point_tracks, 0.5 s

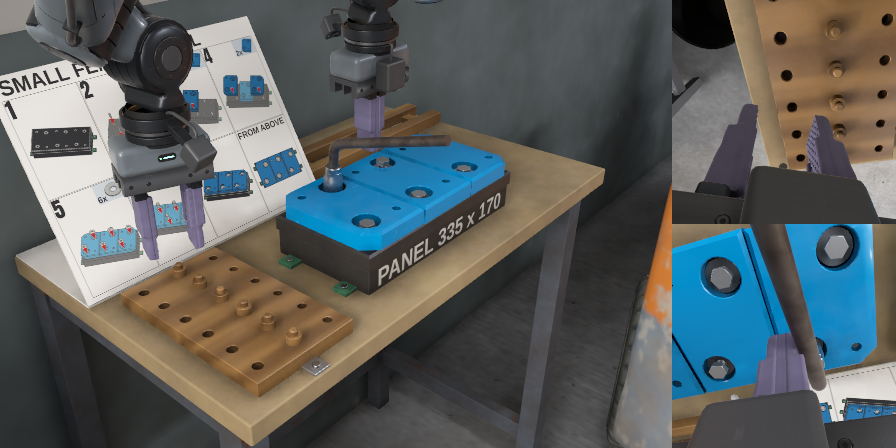R 43 -111 959, 1 87 49, -72 35 -60, 0. L -179 17 801, 2 87 48, 89 -23 40, 40. Base. Camera 511, -1 -87 -48
0: (369.1, 48.3, 0.900)
1: (373.3, 136.6, 0.965)
2: (362.8, 140.8, 0.953)
10: (157.5, 136.4, 0.743)
11: (198.3, 231.7, 0.813)
12: (145.0, 245.0, 0.789)
base: (0.000, 0.000, 0.000)

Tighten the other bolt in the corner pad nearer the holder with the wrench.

0: (288.5, 43.5, 0.923)
1: (298.0, 130.1, 0.987)
2: (287.1, 134.3, 0.975)
10: (156.1, 136.1, 0.742)
11: (196.9, 231.6, 0.812)
12: (143.5, 244.8, 0.789)
